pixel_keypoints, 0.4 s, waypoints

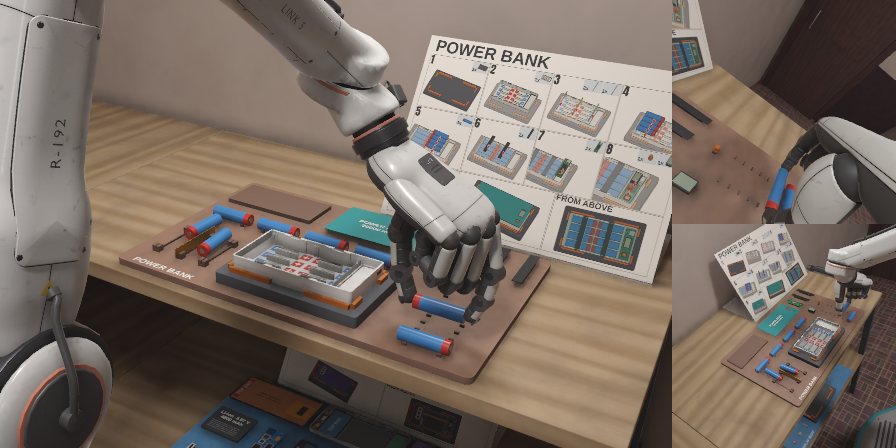R 123 87 926, -4 90 43, 87 24 -43, 38, tips 21 26 177, 21 108 178, 9 64 89, -14 61 79, -31 59 72. Camera 527, 4 -90 -43

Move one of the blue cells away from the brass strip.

R613474503586605499620620506t500509499i501491499m500499501r500500500l501500500
